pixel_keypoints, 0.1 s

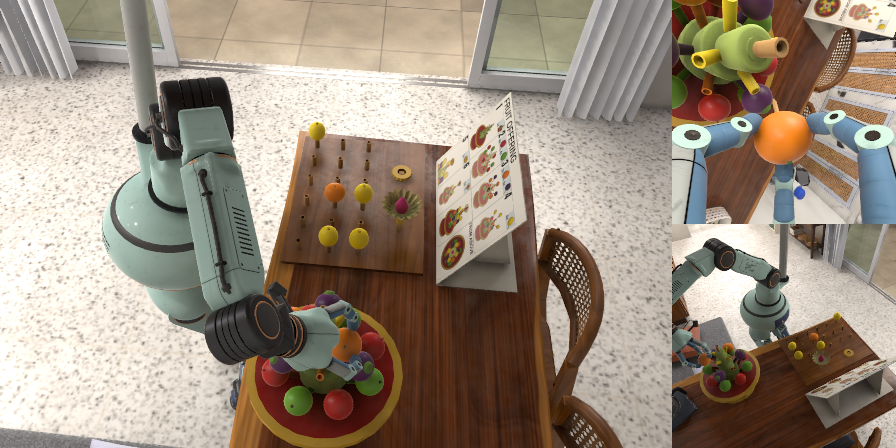R 13 191 973, 51 24 83, 86 -22 -46, 44, tips 0 -30 146, 27 16 146, -25 15 146. Base. Camera 1997, 1 -64 -77

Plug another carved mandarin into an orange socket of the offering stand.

R444729505475728502500723508t500515494i481489491m519487491 B500500500
